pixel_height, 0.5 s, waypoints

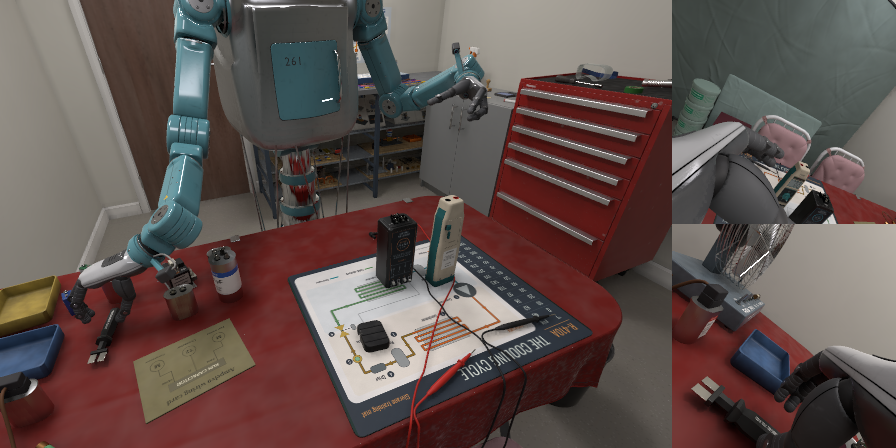R -443 454 462, -28 95 -14, -92 -31 -23, 36, tips 15 21 124, 21 73 125, 4 72 125. L 272 182 854, -79 31 -54, -58 -7 81, 96, tips 15 12 123, 21 -106 124, 4 -106 125. Base. Camera 494, -1 51 86, 100 3 0

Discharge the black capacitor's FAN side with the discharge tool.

R108322019500500500499t500500500m500500500 L450106312
